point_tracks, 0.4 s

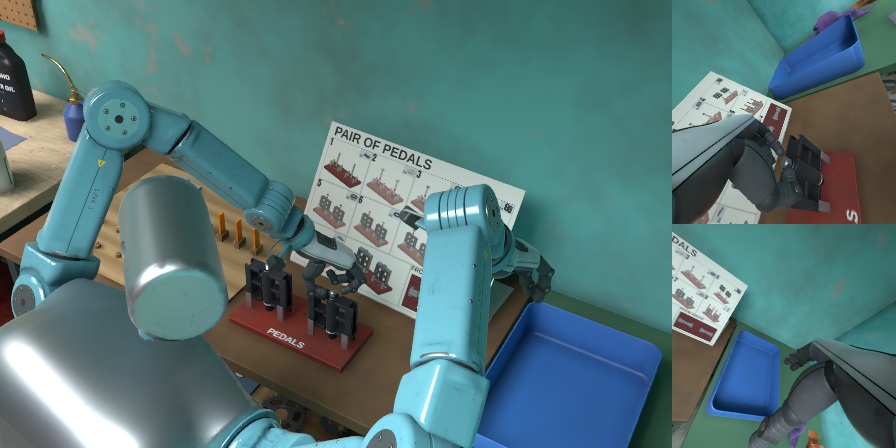R 213 107 1031, -1 80 60, 83 -33 45, 96, tips 15 -12 123, 21 106 124, 4 106 125. L -4 127 1409, -1 80 60, -99 9 -14, 11, tips 17 -29 107, 18 -66 107, 6 -43 74. Base. Camera 1067, 1 -80 -60
0: (512.6, 232.5, 0.959)
1: (465.3, 322.9, 1.005)
2: (531.2, 289.1, 1.057)
3: (0.015, -0.012, 0.123)
4: (0.021, 0.106, 0.124)
5: (0.004, 0.106, 0.125)
10: (333.3, 241.5, 1.337)
11: (323.9, 295.4, 1.407)
12: (341.1, 293.6, 1.411)
13: (0.017, -0.029, 0.107)
14: (0.018, -0.066, 0.107)
15: (0.006, -0.043, 0.074)
base: (0.000, 0.000, 0.000)

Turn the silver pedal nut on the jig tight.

0: (512.7, 232.6, 0.958)
1: (465.4, 323.0, 1.005)
2: (531.3, 289.2, 1.057)
10: (332.6, 241.4, 1.336)
11: (325.3, 298.2, 1.401)
12: (338.5, 290.8, 1.417)
14: (0.017, -0.066, 0.107)
15: (0.006, -0.044, 0.074)
